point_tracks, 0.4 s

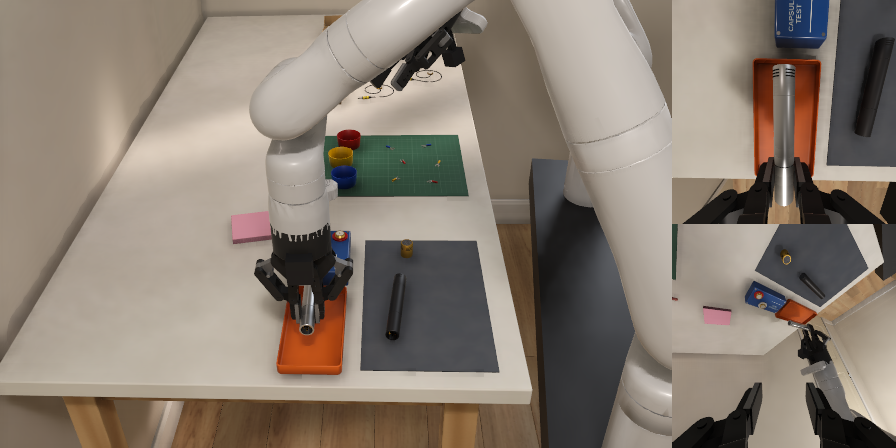R 85 -228 1079, -54 83 -13, 56 24 -79, 46. L -39 112 968, 4 81 58, 100 -2 -5, 19. Camera 730, -4 -82 -58
0: (432.2, 10.9, 1.095)
1: (377.9, 71.8, 1.105)
2: (405.2, 74.9, 1.053)
10: (300.2, 234.1, 0.898)
11: (320.6, 304.7, 0.967)
12: (292.4, 305.0, 0.969)

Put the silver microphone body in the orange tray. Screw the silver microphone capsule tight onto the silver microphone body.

0: (432.5, 11.0, 1.095)
1: (378.1, 71.9, 1.105)
2: (405.4, 75.0, 1.053)
10: (303.6, 264.5, 0.925)
11: (316.2, 330.9, 0.995)
12: (301.7, 330.8, 0.996)
